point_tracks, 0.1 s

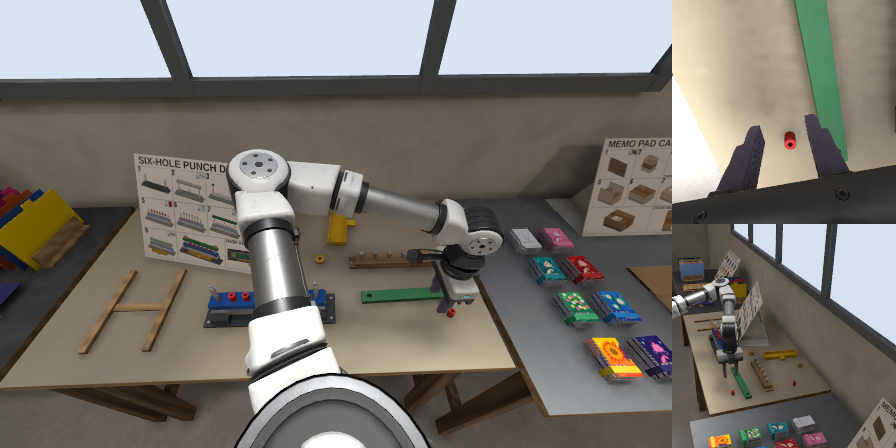R 235 169 580, 0 71 70, -4 -70 71, 40. Base. Camera 612, 0 -71 -71
0: (455.7, 266.2, 0.495)
1: (442.3, 309.5, 0.559)
2: (433.8, 285.5, 0.601)
base: (0.000, 0.000, 0.000)

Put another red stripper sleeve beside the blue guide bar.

0: (471.5, 270.6, 0.504)
1: (456.9, 312.7, 0.567)
2: (447.5, 288.7, 0.610)
